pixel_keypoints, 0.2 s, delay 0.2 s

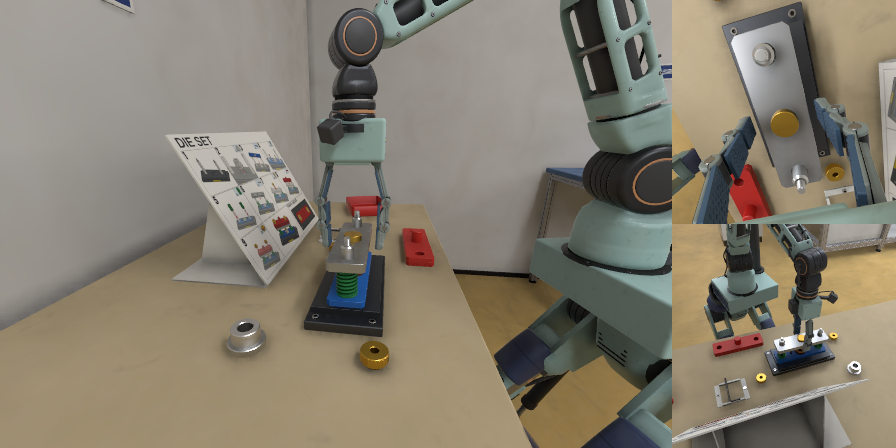R 28 18 500, 1 95 30, -99 -4 16, 75. Base. Camera 272, -1 -95 -30

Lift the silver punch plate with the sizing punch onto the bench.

R516406499532516506500514493
